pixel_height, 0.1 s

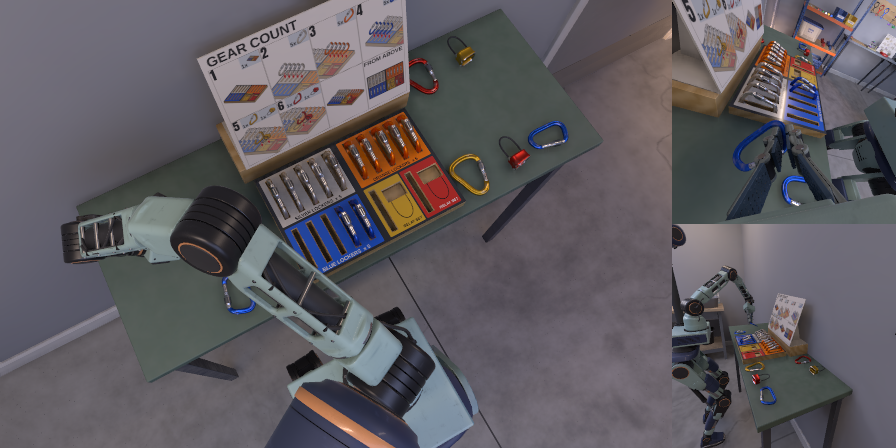R -218 1022 329, 76 59 26, 61 -52 -60, 8. Base. Camera 1143, 0 95 32, 100 0 0

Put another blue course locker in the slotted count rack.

R244225127476470485492 B500500500
